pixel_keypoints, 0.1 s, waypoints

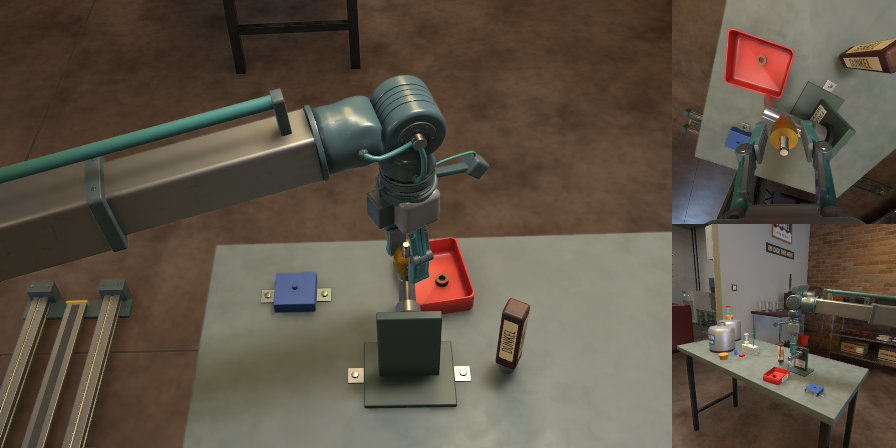R 91 43 1018, 7 69 72, 46 62 -63, 43. Base. Camera 919, -7 -69 -72

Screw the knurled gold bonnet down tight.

R570448500547536492593561508 B500501500
